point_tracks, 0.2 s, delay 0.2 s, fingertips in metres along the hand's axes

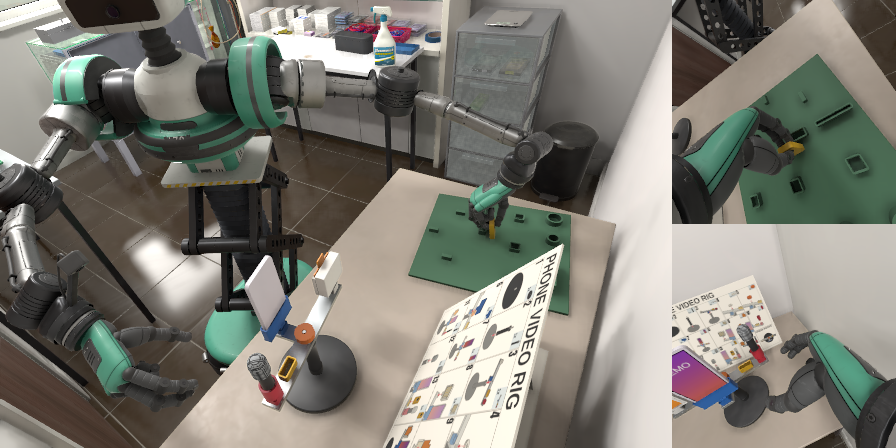R -226 205 574, 79 23 57, 33 62 -71, 72, tips 14 3 124, 24 90 126, 6 91 125, -10 40 66, -21 39 60. L 376 -5 924, 37 76 54, 87 -7 -49, 7, tips 15 -36 124, 24 -58 125, 6 -59 125, -10 -40 63, -21 -39 57. Base. Camera 721, -12 -73 -68
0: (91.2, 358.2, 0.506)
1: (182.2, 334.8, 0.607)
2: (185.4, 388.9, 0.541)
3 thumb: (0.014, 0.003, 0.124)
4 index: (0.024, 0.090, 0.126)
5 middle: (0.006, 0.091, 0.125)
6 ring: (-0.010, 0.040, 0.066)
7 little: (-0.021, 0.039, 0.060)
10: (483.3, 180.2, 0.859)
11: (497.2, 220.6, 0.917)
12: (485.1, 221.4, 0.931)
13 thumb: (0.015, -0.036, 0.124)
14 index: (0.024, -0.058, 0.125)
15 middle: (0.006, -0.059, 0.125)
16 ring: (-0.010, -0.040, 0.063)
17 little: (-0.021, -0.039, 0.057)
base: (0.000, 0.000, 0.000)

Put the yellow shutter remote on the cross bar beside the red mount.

0: (91.1, 358.3, 0.506)
1: (182.1, 334.9, 0.607)
2: (185.2, 389.0, 0.541)
6 ring: (-0.009, 0.040, 0.066)
7 little: (-0.021, 0.039, 0.059)
10: (484.7, 172.3, 0.844)
11: (497.1, 214.0, 0.904)
12: (488.1, 214.7, 0.914)
13 thumb: (0.017, -0.048, 0.120)
14 index: (0.022, -0.051, 0.123)
15 middle: (0.006, -0.052, 0.122)
16 ring: (-0.010, -0.040, 0.058)
17 little: (-0.021, -0.039, 0.054)
